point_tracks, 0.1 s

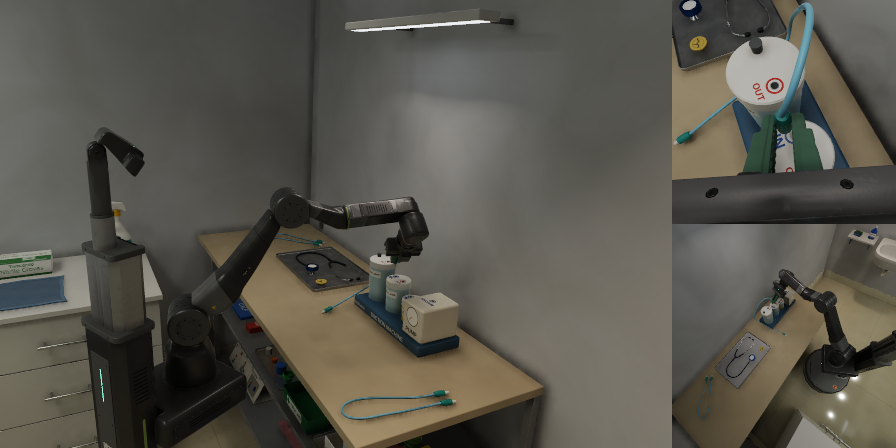R 201 117 1733, -14 46 88, 99 -1 16, 13. Base. Camera 833, 4 -95 -29
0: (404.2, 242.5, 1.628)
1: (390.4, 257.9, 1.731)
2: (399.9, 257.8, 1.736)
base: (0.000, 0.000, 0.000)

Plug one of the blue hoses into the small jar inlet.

0: (406.9, 247.0, 1.631)
1: (394.7, 261.4, 1.736)
2: (400.5, 261.3, 1.739)
